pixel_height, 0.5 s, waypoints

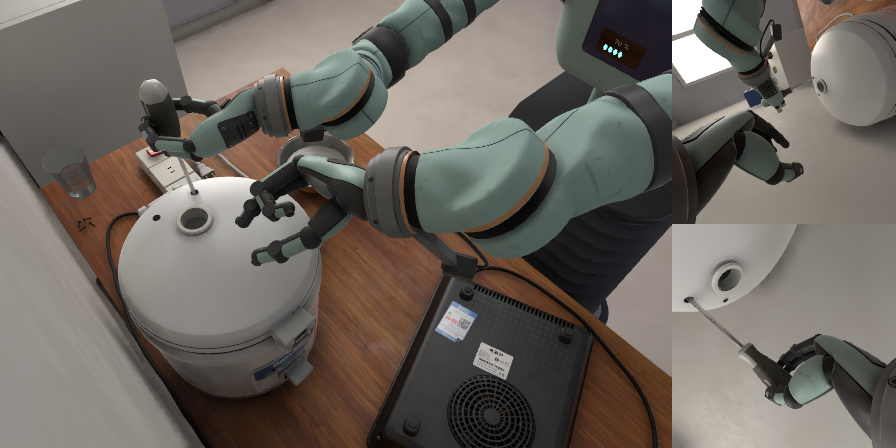R -187 388 433, -85 9 51, -51 9 -86, 23, tips 13 21 104, 19 57 105, 6 57 105. L -65 351 248, -81 47 -36, 41 0 -91, 15, tips 13 -20 104, 13 -59 105, 5 -37 62. Camera 778, 1 80 59, 100 -1 0

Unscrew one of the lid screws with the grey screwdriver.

R171113388496459502485t505515496i500491497m499494498 L254236427500500500499t500500500i500500500m500500500
